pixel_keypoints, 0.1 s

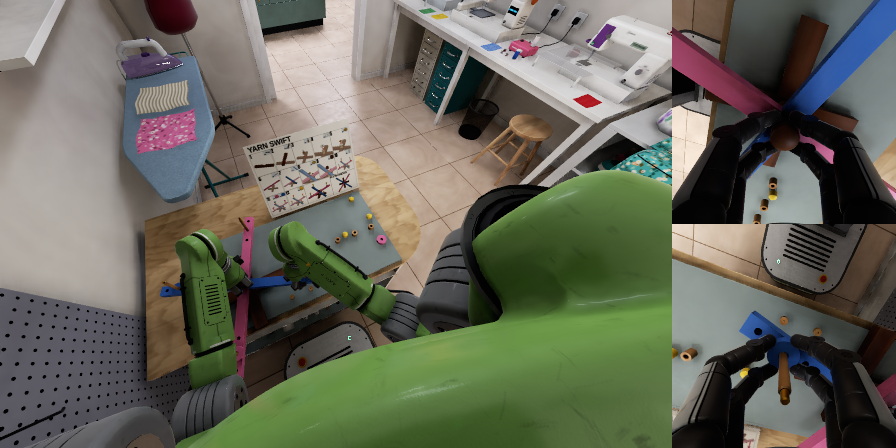R -102 167 716, 0 51 86, -71 61 -36, 15, tips 19 -16 146, 18 15 146, -18 14 146, -18 -15 146. L -301 186 716, 1 51 86, -69 -62 38, 8, tips 18 13 147, 18 -11 146, -18 -10 145, -18 10 146. Base. Camera 815, 0 -51 -86

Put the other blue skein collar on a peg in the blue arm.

R461578480469593478464599486t500511496i502486495m502484493r502515494 L389567500404583498407588503t499497499i502505498m502503499r502496499 B500500500
